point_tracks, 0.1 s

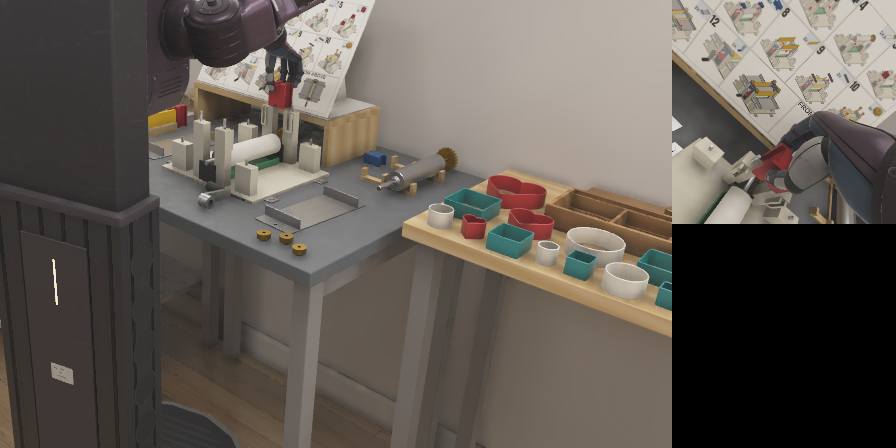R -129 -306 1702, -11 91 41, 54 -29 79, 24, tips 13 20 104, 18 56 105, 4 56 105, -10 55 102, -24 54 92. Base. Camera 1415, 8 -91 -40
0: (281.3, 30.7, 1.653)
1: (270.8, 86.6, 1.684)
2: (282.7, 83.8, 1.719)
3: (0.013, 0.020, 0.104)
4: (0.018, 0.056, 0.105)
5: (0.004, 0.056, 0.105)
6: (-0.010, 0.055, 0.102)
7: (-0.024, 0.054, 0.092)
base: (0.000, 0.000, 0.000)

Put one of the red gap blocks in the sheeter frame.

0: (280.6, 31.4, 1.653)
1: (272.3, 86.8, 1.690)
2: (280.2, 84.9, 1.713)
3: (0.012, 0.038, 0.099)
4: (0.017, 0.046, 0.102)
5: (0.003, 0.051, 0.103)
6: (-0.010, 0.054, 0.102)
7: (-0.023, 0.052, 0.092)
